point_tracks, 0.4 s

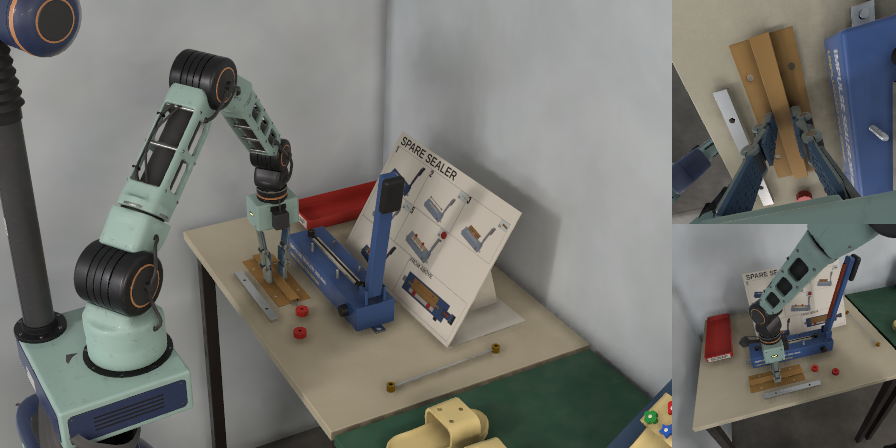R -131 100 2154, 0 87 50, 89 -23 39, 21. Camera 1979, 0 -87 -50
0: (272.2, 221.0, 2.094)
1: (265.4, 271.8, 2.146)
2: (282.8, 267.1, 2.162)

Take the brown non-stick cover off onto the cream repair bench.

0: (272.1, 221.4, 2.095)
1: (263.2, 272.7, 2.145)
2: (285.0, 266.9, 2.164)
